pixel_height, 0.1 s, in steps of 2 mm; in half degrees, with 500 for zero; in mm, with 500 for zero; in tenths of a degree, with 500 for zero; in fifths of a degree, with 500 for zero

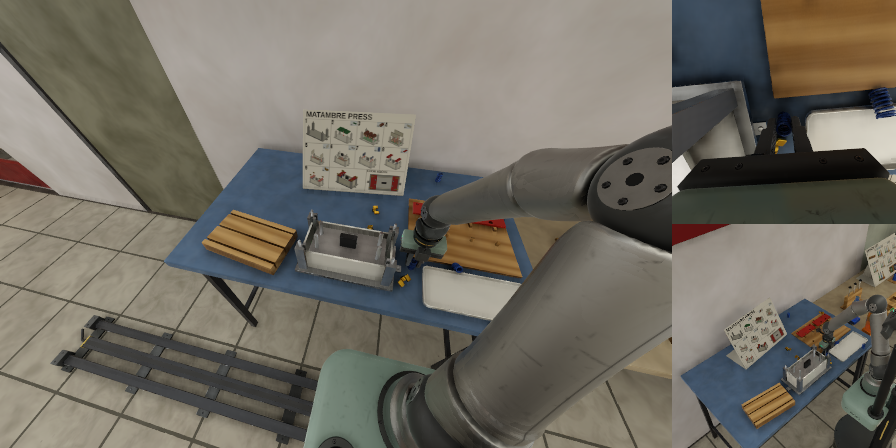R 236 596 355, 0 100 0, 97 0 -23, 21. Base. Head 12 50. Camera 1449, 0 76 65, 100 0 0

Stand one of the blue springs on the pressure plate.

R413259433500500500490 B500500500
